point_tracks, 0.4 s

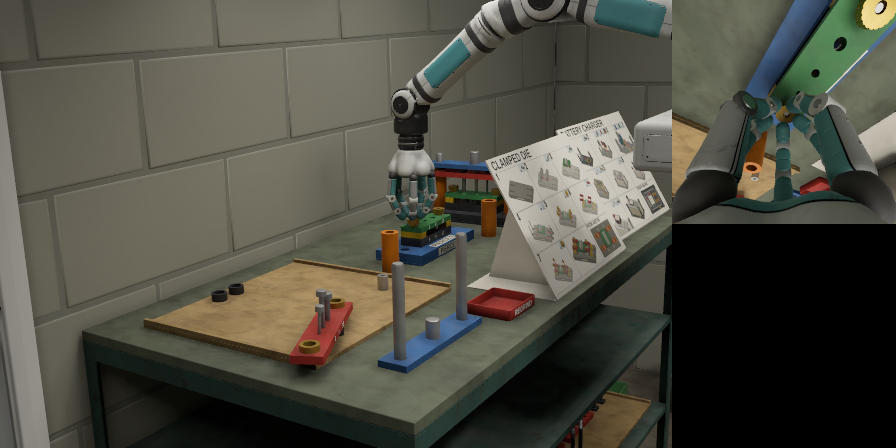R 175 -27 1965, 3 97 24, 60 18 -78, 22, tips 0 -18 147, 17 -5 147, 10 17 147, -12 14 146, -21 -7 148. Base. Camera 544, -4 -97 -23
0: (410.1, 160.1, 1.936)
1: (404.7, 209.9, 1.981)
2: (416.7, 212.9, 1.948)
3: (0.000, -0.018, 0.147)
4: (0.017, -0.005, 0.147)
5: (0.010, 0.017, 0.147)
6: (-0.012, 0.014, 0.146)
7: (-0.021, -0.007, 0.148)
base: (0.000, 0.000, 0.000)

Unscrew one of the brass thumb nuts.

0: (409.7, 160.4, 1.935)
1: (404.2, 210.1, 1.981)
2: (416.6, 213.2, 1.947)
5: (0.011, 0.014, 0.146)
6: (-0.013, 0.016, 0.148)
7: (-0.018, -0.006, 0.147)
